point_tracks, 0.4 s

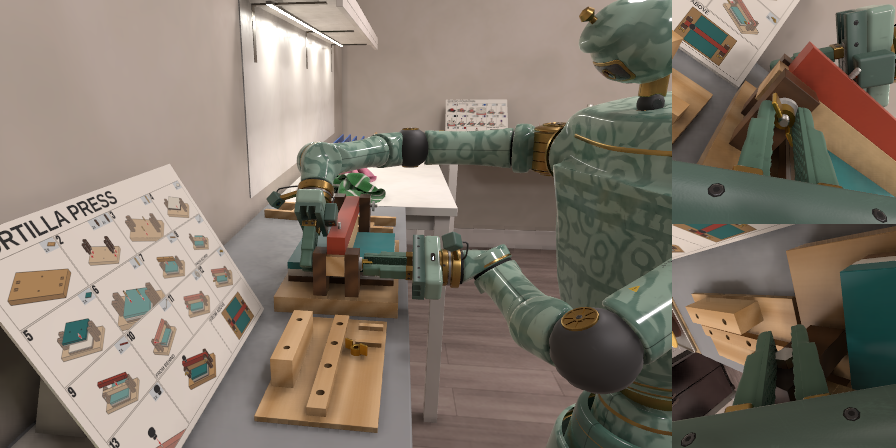R -51 69 853, -8 91 -39, 11 40 91, 14. L 60 71 840, -99 -3 13, 12 -67 73, 16. Base. Camera 397, -1 -96 -29
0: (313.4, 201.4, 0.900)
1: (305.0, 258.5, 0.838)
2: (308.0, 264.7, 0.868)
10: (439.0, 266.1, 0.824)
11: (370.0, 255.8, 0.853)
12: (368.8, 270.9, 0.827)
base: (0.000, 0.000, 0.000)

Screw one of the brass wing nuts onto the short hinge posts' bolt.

0: (313.7, 201.2, 0.900)
1: (305.9, 259.7, 0.844)
2: (307.7, 263.4, 0.862)
10: (439.7, 265.9, 0.824)
11: (370.5, 258.6, 0.848)
12: (369.7, 266.2, 0.832)
